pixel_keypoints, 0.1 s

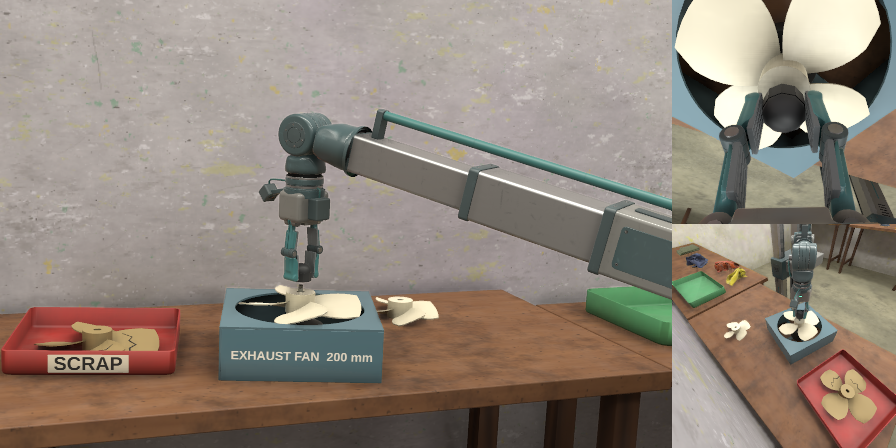R -58 77 1722, -4 98 17, 70 -9 71, 34. Base. Camera 524, 4 -98 -17

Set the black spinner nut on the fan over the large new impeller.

R467468500460575507469573493 B500500500
